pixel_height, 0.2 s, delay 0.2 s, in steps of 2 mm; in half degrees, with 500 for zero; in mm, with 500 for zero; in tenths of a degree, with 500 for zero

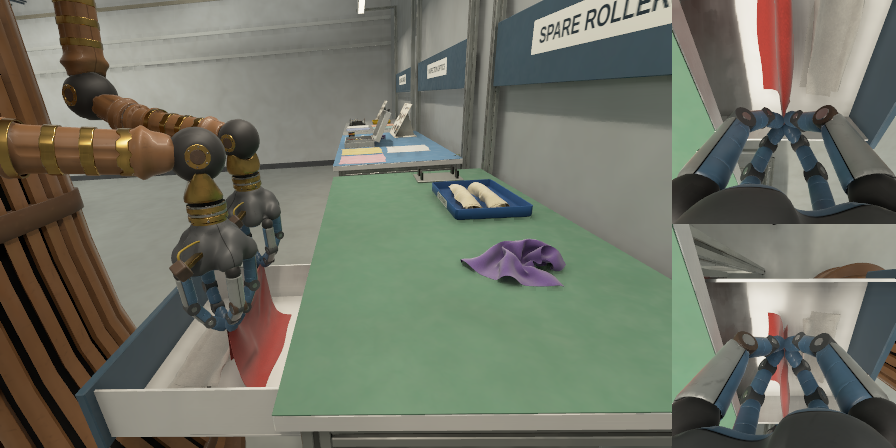R -213 349 506, 0 100 -5, -67 4 74, 4, tips 0 -11 177, 11 2 177, 1 13 176, -11 -2 176. L -202 350 739, 1 100 5, -74 4 -67, 4, tips 0 13 176, 11 -2 175, -1 -10 174, -9 2 174. Base. Camera 1186, -2 34 94, 100 7 0

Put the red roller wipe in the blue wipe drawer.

R215324413500500500496t500509494i485498490m498486491r514501491 L251264413500500500496t500493496i490502494m501509494r509498495 B500500500
